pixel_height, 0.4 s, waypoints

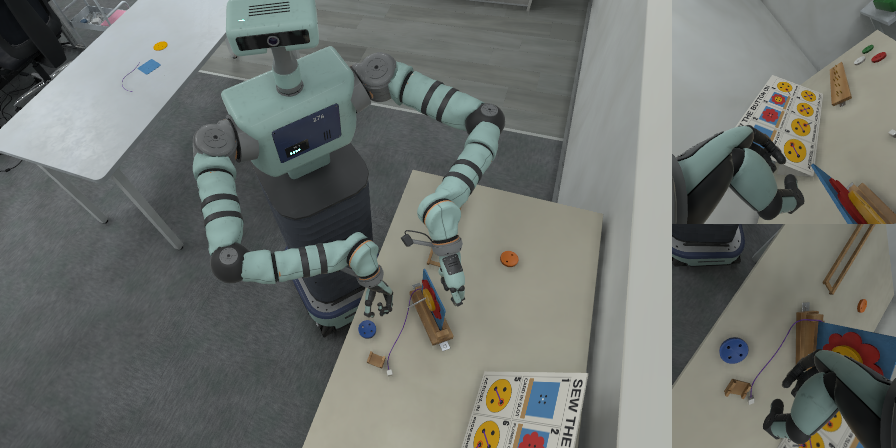R -15 1022 368, -18 62 -76, 73 60 32, 10, tips 15 23 90, 15 55 92, 5 36 63. L 157 926 379, 5 99 -16, -29 17 94, 10, tips 15 -24 91, 15 -55 92, 5 -37 62. Base. Camera 1149, -10 84 54, 99 12 0

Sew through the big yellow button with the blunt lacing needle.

R378303128474467527501t500500500m501500500 L450294222500500500499t500500500i500500500m500500499 B500500500
